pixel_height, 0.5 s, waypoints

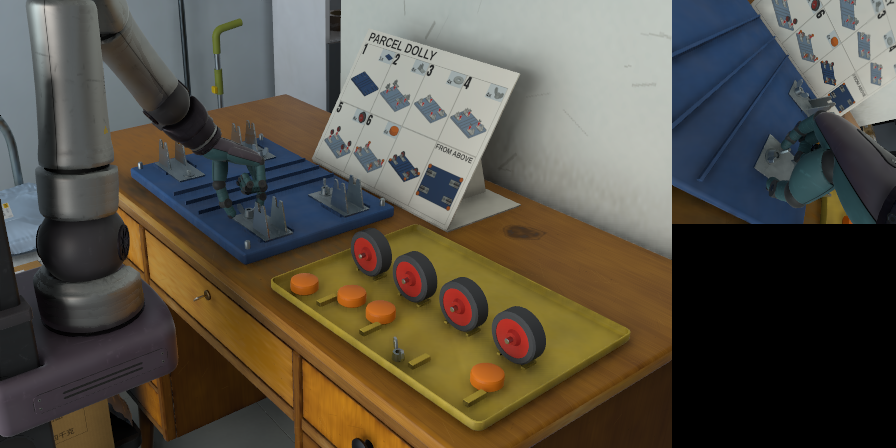R -158 612 1309, 15 97 -20, 81 0 59, 26, tips 15 20 124, 15 77 126, 6 44 74, -10 40 66, -21 39 60. Base. Camera 661, 0 44 90, 100 0 0

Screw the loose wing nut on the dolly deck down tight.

R246205049500504500494t500506500i500499499m500500500r500500500l500500500 B500500500
